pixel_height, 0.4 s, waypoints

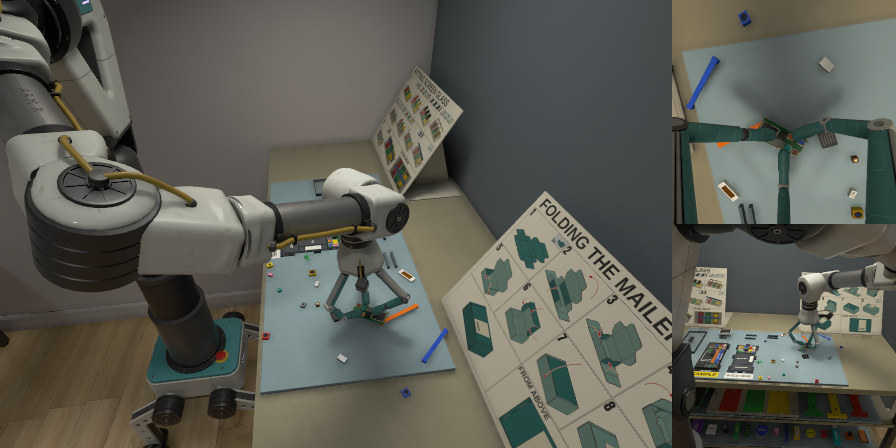R 42 623 490, 10 99 -5, -86 11 49, 24, tips 0 -18 167, 16 9 167, -16 9 168. Base. Camera 633, -2 61 79, 100 4 0

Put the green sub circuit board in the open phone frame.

R367321000499500501499t500501500i499499500m501500500 B500500500
